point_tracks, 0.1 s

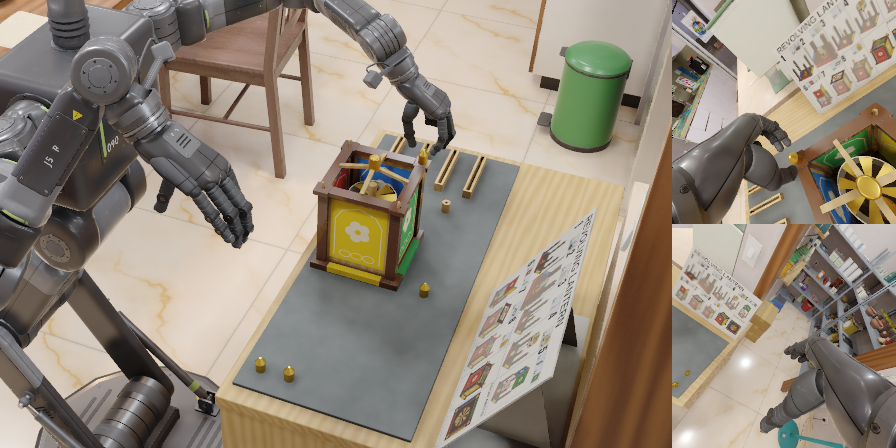R -168 -10 1179, -3 77 64, 94 25 -25, 96, tips 15 -12 123, 21 106 124, 4 106 125, -13 107 122, -28 104 102. L 170 -154 1801, -3 77 64, -93 -25 26, 29, tips 15 -25 125, 24 -69 125, 6 -69 126, -10 -41 65, -21 -38 59. Base. Camera 2119, 3 -77 -64
0: (195.9, 136.3, 1.102)
1: (160.6, 203.8, 1.193)
2: (243.8, 226.5, 1.165)
3: (0.015, -0.012, 0.123)
4: (0.021, 0.106, 0.124)
5: (0.004, 0.106, 0.125)
6: (-0.013, 0.107, 0.122)
7: (-0.028, 0.104, 0.102)
10: (429.3, 89.2, 1.725)
11: (411.1, 140.0, 1.808)
12: (435.7, 145.9, 1.795)
13: (0.015, -0.025, 0.125)
14: (0.024, -0.069, 0.125)
15: (0.006, -0.069, 0.126)
16: (-0.010, -0.041, 0.065)
17: (-0.021, -0.038, 0.059)
base: (0.000, 0.000, 0.000)

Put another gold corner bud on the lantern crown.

0: (195.9, 136.2, 1.102)
1: (160.6, 203.8, 1.193)
2: (243.8, 226.5, 1.165)
10: (429.6, 89.3, 1.719)
11: (410.5, 139.8, 1.803)
12: (436.7, 145.9, 1.790)
13: (0.015, -0.022, 0.125)
14: (0.024, -0.072, 0.125)
15: (0.006, -0.072, 0.126)
16: (-0.010, -0.040, 0.066)
17: (-0.021, -0.039, 0.059)
